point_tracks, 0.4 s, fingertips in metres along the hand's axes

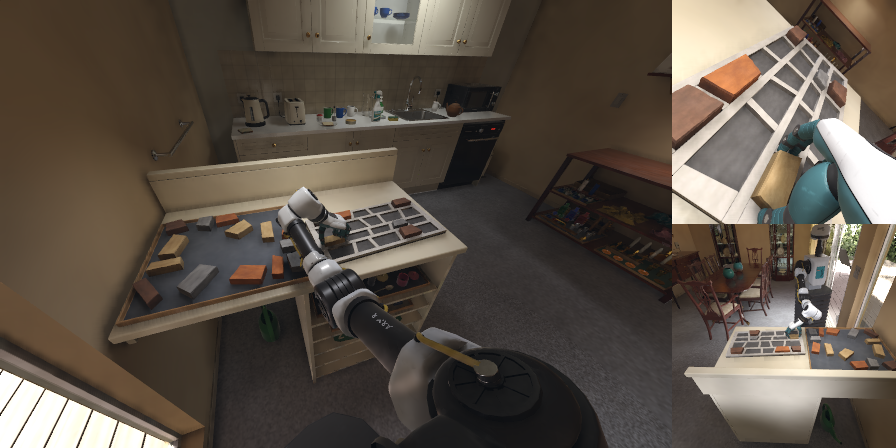R -11 54 831, -2 79 61, 89 -27 37, 66, tips 16 5 124, 24 84 126, 6 88 125, -10 43 56, -22 42 51. Base. Head -38 36. Camera 1463, 2 -79 -61
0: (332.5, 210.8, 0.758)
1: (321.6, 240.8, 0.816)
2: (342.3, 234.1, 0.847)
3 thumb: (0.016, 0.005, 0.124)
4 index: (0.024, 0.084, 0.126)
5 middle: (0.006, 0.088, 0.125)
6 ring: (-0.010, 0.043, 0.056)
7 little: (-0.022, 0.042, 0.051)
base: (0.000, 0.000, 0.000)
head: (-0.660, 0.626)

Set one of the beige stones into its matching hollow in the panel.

0: (332.5, 211.0, 0.759)
1: (319.6, 241.6, 0.813)
2: (344.0, 233.8, 0.851)
3 thumb: (0.015, 0.000, 0.124)
4 index: (0.024, 0.094, 0.125)
5 middle: (0.006, 0.097, 0.125)
6 ring: (-0.010, 0.041, 0.060)
7 little: (-0.021, 0.040, 0.054)
head: (-0.658, 0.626)
